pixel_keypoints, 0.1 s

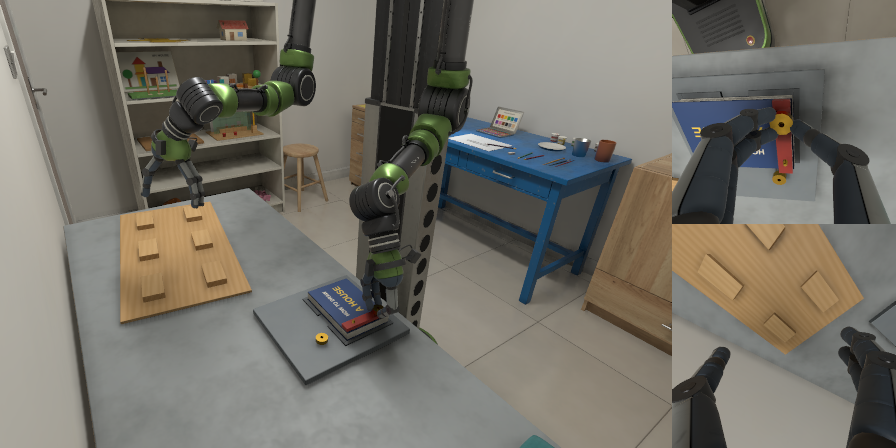R -388 -66 951, -12 95 30, 96 18 -20, 122, tips 0 -70 146, 12 69 147, -12 69 147. L 90 177 855, -6 84 54, 42 51 -75, 13, tips 0 15 144, 12 -17 147, -12 -13 145. Base. Camera 611, 2 -89 -46

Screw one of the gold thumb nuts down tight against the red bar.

R335380500311449499361464501t500501500i500499500m500500500 L548556501544627507539617495t500481492i500522490m500512495 B500500500
